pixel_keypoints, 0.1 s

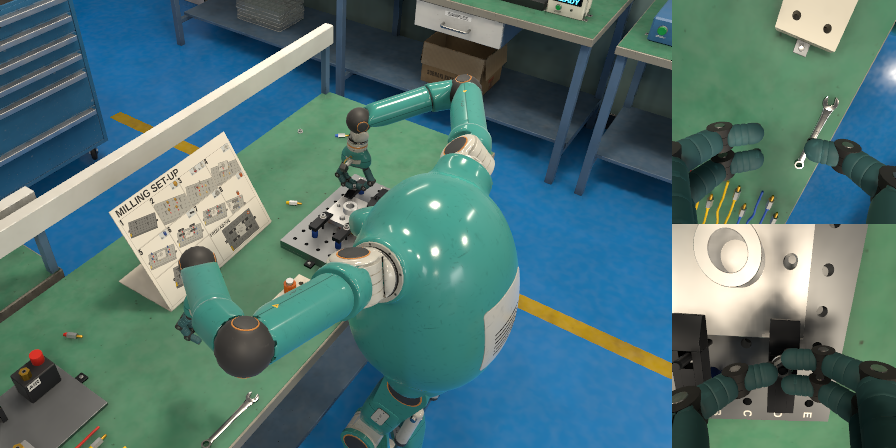R 54 -108 1996, -4 75 66, -88 -34 33, 2, tips 0 -14 129, 12 6 130, -12 5 131. L -270 253 1445, -2 75 66, 95 21 -21, 30, tips 0 24 130, 12 -23 131, -12 -23 131. Base. Camera 1311, 1 -75 -66

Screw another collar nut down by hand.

R520395500518446500516443500t500505498i500495497m500494496 L369618500384677501365669500t500500500i500499500m500500501
